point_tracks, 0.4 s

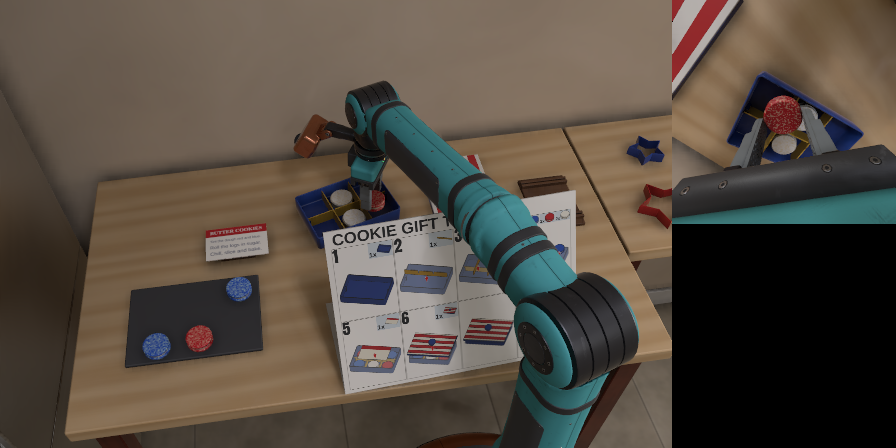R 71 -60 1378, 2 65 76, -38 71 -60, 47. Base. Camera 1088, -3 -65 -76
0: (371.2, 150.1, 1.287)
1: (375.7, 182.3, 1.398)
2: (364.3, 204.7, 1.358)
base: (0.000, 0.000, 0.000)

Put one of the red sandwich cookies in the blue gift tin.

0: (377.9, 145.9, 1.296)
1: (382.1, 178.5, 1.406)
2: (372.2, 200.1, 1.368)
